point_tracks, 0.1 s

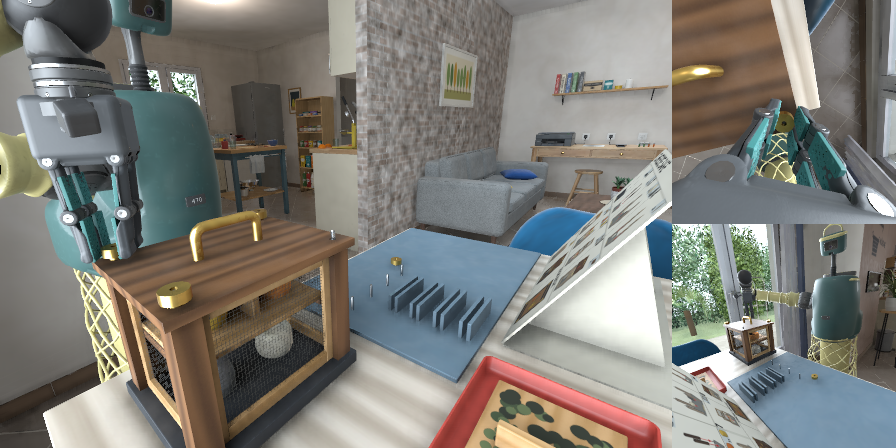R -251 16 358, 4 96 28, -95 11 -28, 21. Base. Camera 328, -3 -96 -29
0: (84.1, 125.1, 0.325)
1: (131.5, 234.8, 0.364)
2: (89.8, 239.4, 0.353)
base: (0.000, 0.000, 0.000)

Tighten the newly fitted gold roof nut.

0: (83.5, 124.5, 0.325)
1: (123.9, 236.6, 0.356)
2: (98.6, 236.5, 0.361)
